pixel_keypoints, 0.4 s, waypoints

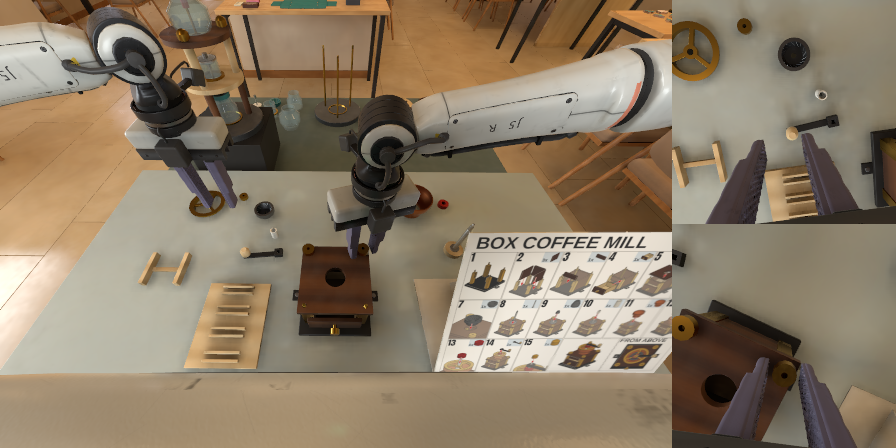R 54 49 475, -1 58 81, 96 -22 17, 33. L -234 -48 478, 0 58 81, 100 1 -1, 38. Base. Head 0 54. Camera 539, 0 -58 -81

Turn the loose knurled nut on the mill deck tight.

R533479500524541498527529502 L354389499 B500500500
